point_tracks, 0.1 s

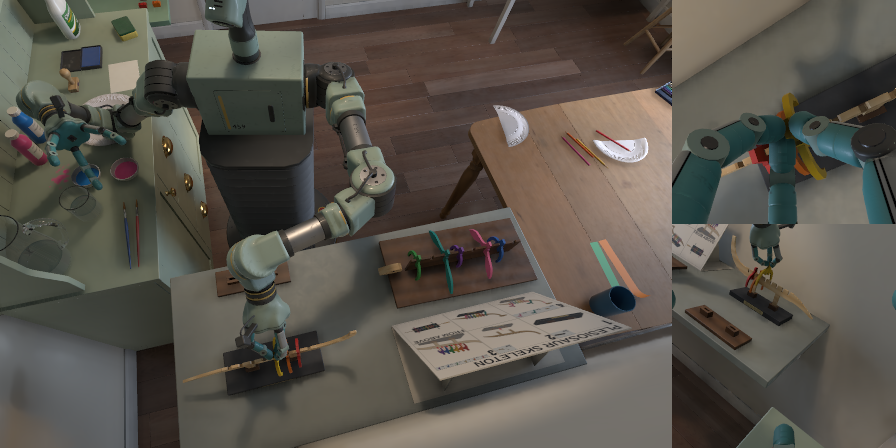R -573 -144 880, 69 69 -22, -72 67 -16, 142, tips 0 -82 147, 71 41 147, -71 41 147. L -130 275 804, 11 89 45, -97 19 -14, 2, tips 0 13 146, 6 -4 146, -6 -5 144. Base. Camera 1017, 5 -43 -90
0: (63.8, 129.0, 0.907)
1: (119.0, 139.5, 0.893)
2: (62.1, 184.2, 0.868)
3: (0.000, -0.082, 0.147)
4: (0.071, 0.041, 0.147)
5: (-0.071, 0.041, 0.147)
10: (263.8, 307.0, 0.750)
11: (269.4, 352.3, 0.802)
12: (279.7, 349.9, 0.805)
13: (0.000, 0.013, 0.146)
14: (0.006, -0.004, 0.146)
15: (-0.006, -0.005, 0.144)
base: (0.000, 0.000, 0.000)

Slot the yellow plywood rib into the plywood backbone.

0: (63.8, 129.0, 0.907)
1: (119.1, 139.6, 0.893)
2: (62.1, 184.2, 0.868)
10: (263.6, 304.9, 0.759)
11: (269.2, 351.5, 0.806)
12: (278.4, 349.0, 0.810)
13: (0.000, 0.000, 0.140)
14: (-0.001, 0.004, 0.142)
15: (0.002, 0.003, 0.138)
